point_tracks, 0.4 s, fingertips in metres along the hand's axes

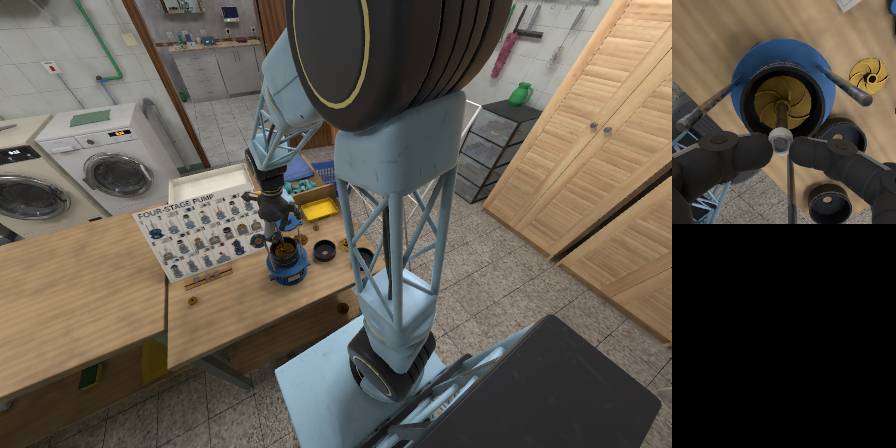R -192 28 772, -5 68 74, 26 -70 66, 11, tips 0 -21 159, 30 95 176, 0 14 161, -30 95 176. Base. Camera 1632, 0 -68 -73
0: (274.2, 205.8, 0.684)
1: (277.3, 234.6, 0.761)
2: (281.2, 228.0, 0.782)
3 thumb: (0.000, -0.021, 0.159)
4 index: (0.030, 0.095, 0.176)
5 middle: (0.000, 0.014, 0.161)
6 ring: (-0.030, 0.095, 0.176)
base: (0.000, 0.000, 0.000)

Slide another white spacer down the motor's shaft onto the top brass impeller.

0: (277.3, 218.0, 0.722)
1: (280.7, 242.9, 0.804)
2: (283.0, 238.7, 0.817)
3 thumb: (0.000, -0.015, 0.155)
4 index: (0.030, 0.094, 0.176)
5 middle: (0.000, 0.006, 0.157)
